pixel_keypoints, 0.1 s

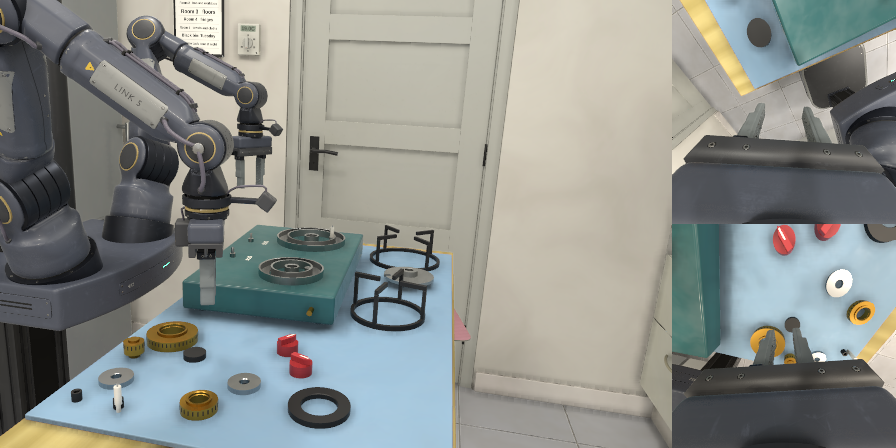R -194 104 811, -5 97 25, 18 25 -95, 24. L -226 -110 1404, -5 97 24, -64 16 -75, 54. Base. Camera 1274, 5 -97 -24

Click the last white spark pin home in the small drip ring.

R344507430347619434345638430 L414368500 B500500500
